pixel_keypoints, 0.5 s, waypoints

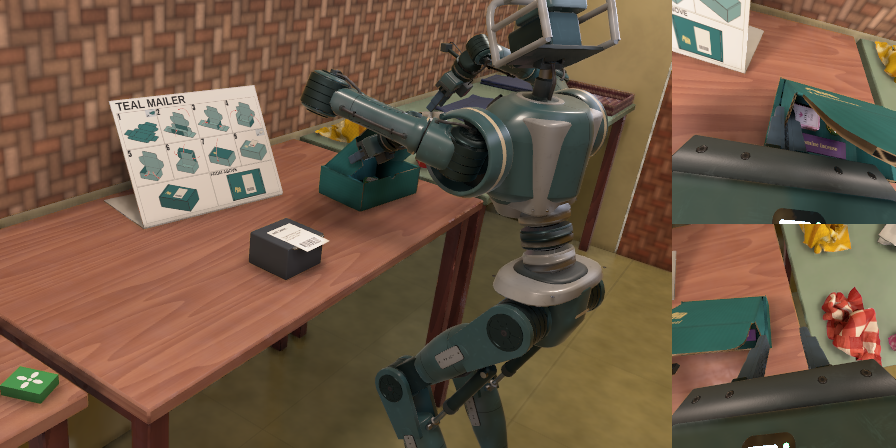R 278 -332 1946, -44 55 71, 61 -40 68, 44. L 50 -172 1837, -63 30 72, 67 -27 69, 2. Base. Camera 723, 10 -91 -41

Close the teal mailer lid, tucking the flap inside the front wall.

R588251499569323474559285502 L549375500520400499516402502 B500500500
